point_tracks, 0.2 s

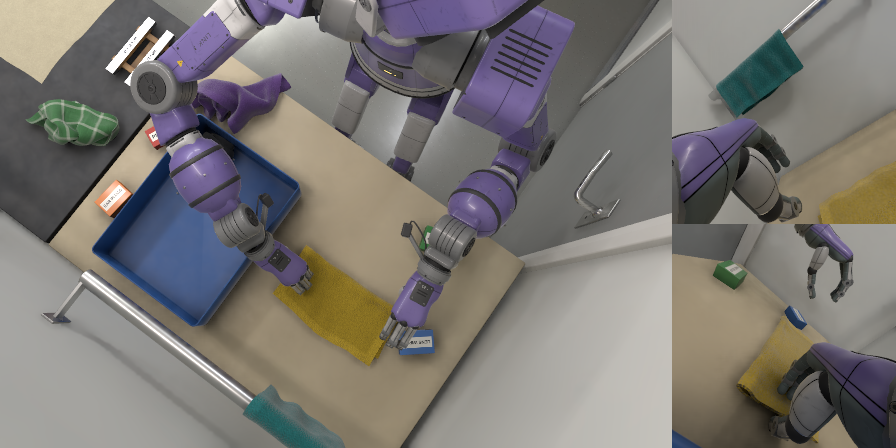R -93 104 1283, 3 28 96, 80 57 -18, 30, tips 15 25 124, 21 69 125, 4 70 125, -12 71 122. L 111 203 1152, -26 60 76, 40 -65 65, 40, tips 15 -19 124, 21 -74 126, 4 -75 125, -12 -74 121. Base. Camera 1302, 0 -15 -99
0: (287.6, 258.1, 1.168)
1: (284.5, 263.4, 1.288)
2: (302.1, 276.4, 1.278)
3: (0.015, 0.025, 0.124)
4: (0.021, 0.069, 0.125)
5: (0.004, 0.070, 0.125)
6: (-0.012, 0.071, 0.122)
10: (412.3, 294.3, 1.061)
11: (395.7, 313.3, 1.171)
12: (385.5, 336.4, 1.132)
13: (0.015, -0.019, 0.124)
14: (0.021, -0.074, 0.126)
15: (0.004, -0.075, 0.125)
16: (-0.012, -0.074, 0.121)
base: (0.000, 0.000, 0.000)

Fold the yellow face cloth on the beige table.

0: (288.7, 259.3, 1.169)
1: (286.1, 264.8, 1.289)
2: (302.4, 276.9, 1.281)
3: (0.015, 0.028, 0.124)
4: (0.021, 0.069, 0.126)
5: (0.004, 0.069, 0.125)
6: (-0.012, 0.065, 0.122)
10: (412.3, 294.4, 1.061)
11: (395.6, 313.5, 1.171)
12: (385.5, 336.5, 1.132)
